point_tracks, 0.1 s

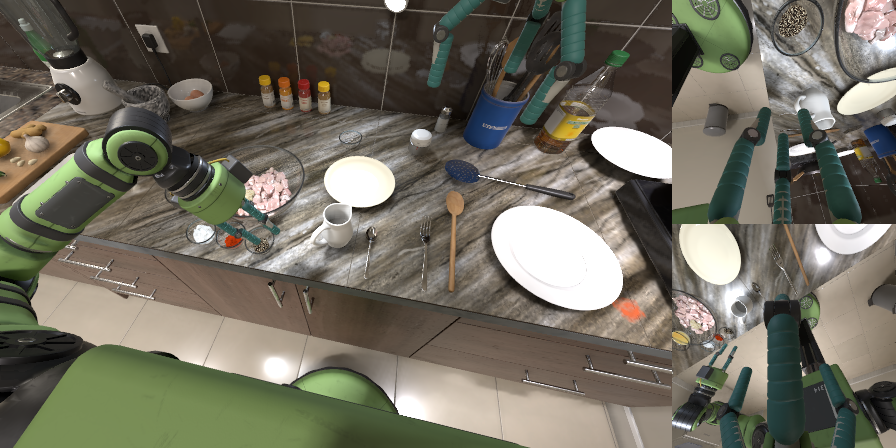R 163 -142 286, 0 58 81, 98 17 -12, 102. L -135 9 496, 44 47 77, -23 -77 60, 37. Camera 1429, 0 -58 -81
0: (565.9, -76.6, 0.189)
1: (429.1, 84.6, 0.294)
2: (548.2, 96.8, 0.279)
10: (211.1, 191.8, 0.404)
11: (261.4, 216.2, 0.513)
12: (263.3, 240.2, 0.479)

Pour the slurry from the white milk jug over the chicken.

0: (566.0, -76.1, 0.189)
1: (429.3, 84.6, 0.294)
2: (548.2, 97.0, 0.280)
10: (249.3, 190.2, 0.394)
11: (284.7, 210.9, 0.511)
12: (282.8, 238.4, 0.485)
